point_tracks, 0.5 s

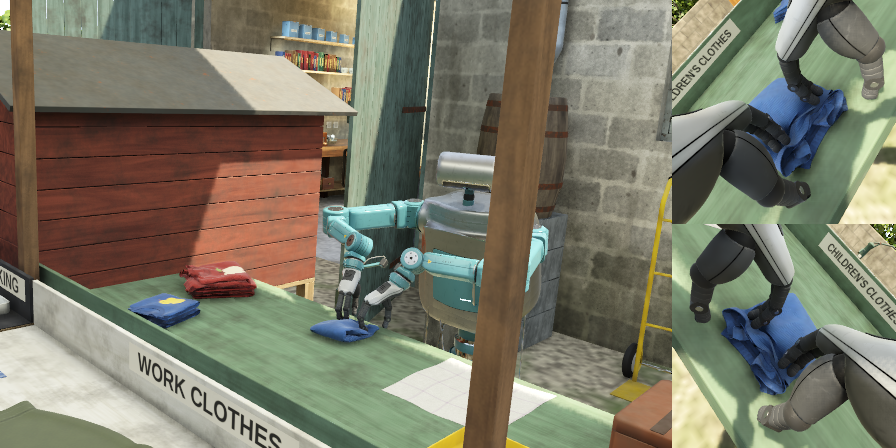R 42 276 2077, 1 98 21, -43 19 -88, 52, tips 15 14 124, 22 82 125, 4 82 125. L 114 297 2002, -6 96 27, 91 -6 42, 52, tips 15 -14 124, 21 -82 125, 4 -82 125. Base. Camera 718, 6 -98 -20
0: (348.7, 275.8, 2.052)
1: (353.5, 310.1, 2.109)
2: (343.8, 317.4, 2.045)
3: (0.015, 0.014, 0.124)
4: (0.022, 0.082, 0.125)
5: (0.004, 0.082, 0.125)
10: (377.0, 285.9, 1.970)
11: (384.7, 322.7, 2.017)
12: (362.9, 325.7, 1.987)
13: (0.015, -0.014, 0.124)
14: (0.021, -0.082, 0.125)
15: (0.004, -0.082, 0.125)
base: (0.000, 0.000, 0.000)

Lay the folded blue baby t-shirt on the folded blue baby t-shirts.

0: (355.6, 274.1, 2.074)
1: (360.5, 308.0, 2.132)
2: (350.6, 315.5, 2.065)
3: (0.015, 0.012, 0.124)
4: (0.022, 0.083, 0.126)
5: (0.005, 0.083, 0.126)
10: (384.4, 284.6, 1.991)
11: (392.3, 321.0, 2.039)
12: (370.0, 324.1, 2.007)
13: (0.015, -0.012, 0.124)
14: (0.021, -0.083, 0.125)
15: (0.004, -0.082, 0.126)
